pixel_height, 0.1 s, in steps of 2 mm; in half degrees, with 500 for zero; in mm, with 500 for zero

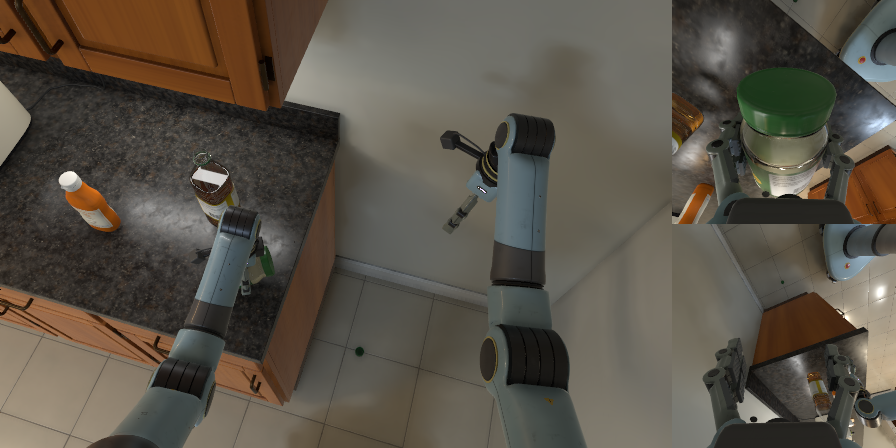R 236 819 468, -17 98 5, -59 -6 -80, 94. L -219 1079 448, -14 99 -1, 25 3 -97, 83. Camera 2039, 0 88 47, 100 0 0

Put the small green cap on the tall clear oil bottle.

R461208611500500500500 L236272489504496482481
